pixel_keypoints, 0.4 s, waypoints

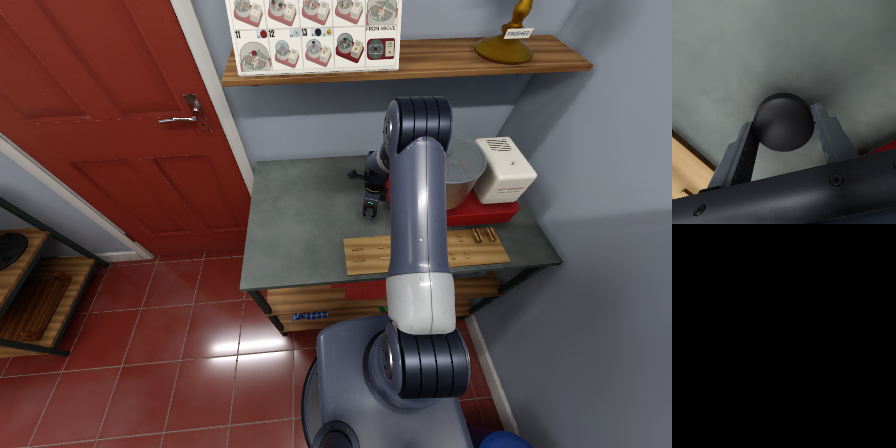R 125 -51 942, 0 58 82, 25 -79 56, 51. Base. Camera 773, 0 -57 -82

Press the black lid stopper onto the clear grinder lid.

R538439487532483491535465485
